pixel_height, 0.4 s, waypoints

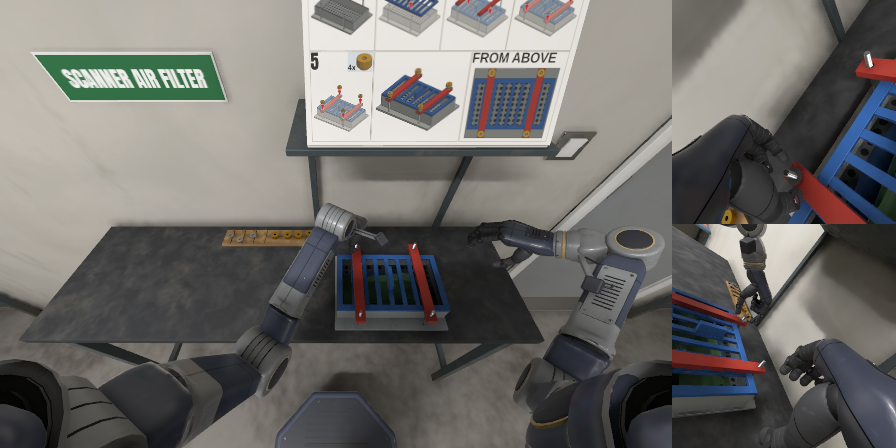R 376 504 341, -31 93 21, -76 -38 53, 65, tips 15 7 124, 21 86 126, 4 87 125, -12 87 122, -28 89 109. L 60 587 434, 0 100 0, -43 0 -90, 19, tips 15 -23 124, 15 -71 126, 7 -43 74, -10 -41 66, -22 -40 59. Base. Head 0 49. Camera 685, 0 75 66, 100 0 0

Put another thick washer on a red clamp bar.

R483252181500500500499t500500500i500500500m500500500r500500500l500500500 L351236127500495500499t500500500i499499500m500500500r500501500l501501501 B500500500
